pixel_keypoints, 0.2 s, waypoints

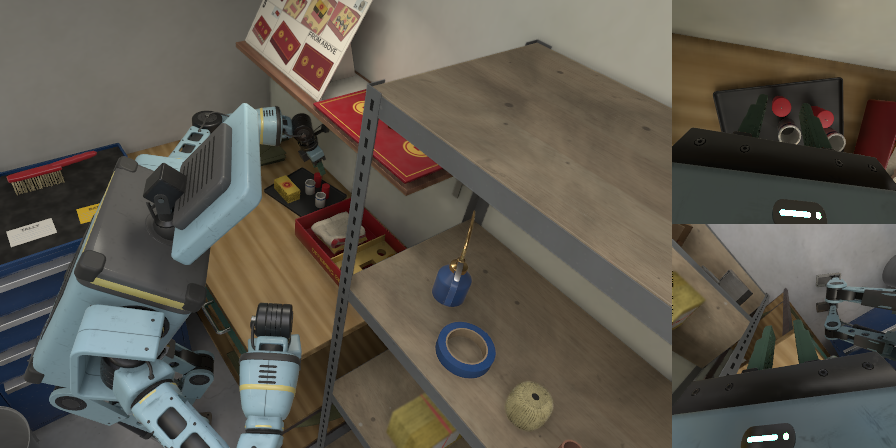R -141 346 1125, -8 73 68, -98 5 -18, 26. L -63 -207 1815, 24 57 78, 50 62 -61, 44. Base. Camera 1182, 9 -73 -68

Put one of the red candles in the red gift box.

R438679500 L473391510486430510478416509 B500500500
